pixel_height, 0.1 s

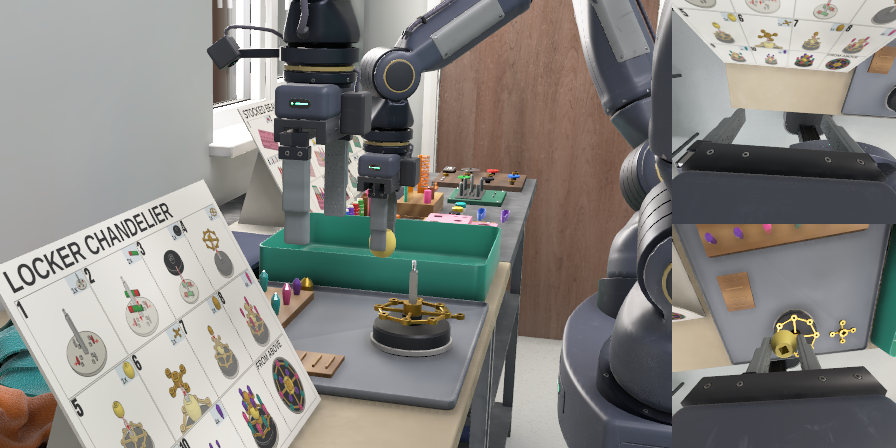R 71 300 1237, -1 100 0, 31 0 95, 36. L -13 180 824, 0 100 0, 27 0 96, 110. Base. Camera 461, 0 22 98, 100 -2 0

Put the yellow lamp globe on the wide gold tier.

R409231169499532500465 L316215281 B500500500
